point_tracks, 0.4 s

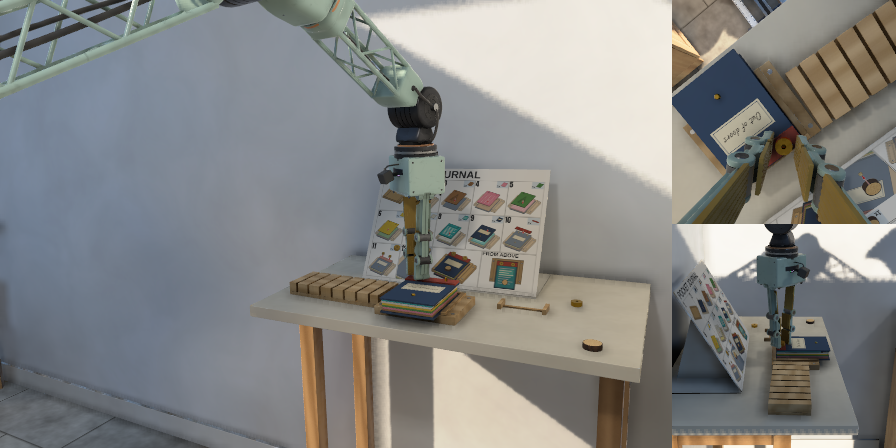R 178 92 1263, 4 98 19, -26 -17 95, 30. Base. Camera 423, -4 -98 -19
0: (415.7, 210.8, 1.241)
1: (421.3, 267.8, 1.240)
2: (412.2, 262.2, 1.287)
base: (0.000, 0.000, 0.000)

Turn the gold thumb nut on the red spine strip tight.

0: (415.7, 210.9, 1.241)
1: (418.5, 266.2, 1.254)
2: (414.9, 264.0, 1.273)
